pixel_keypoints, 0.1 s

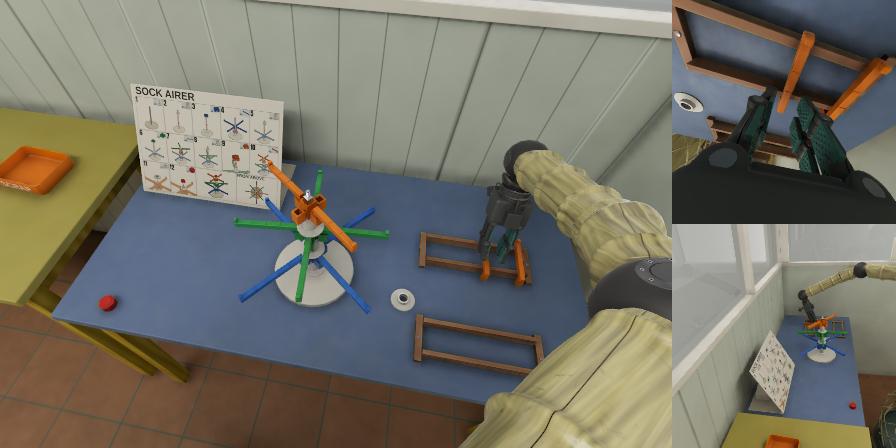R 378 64 864, -7 84 54, 98 15 -10, 30. Camera 1552, 1 -59 -80

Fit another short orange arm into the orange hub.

R667483523639542521663548521
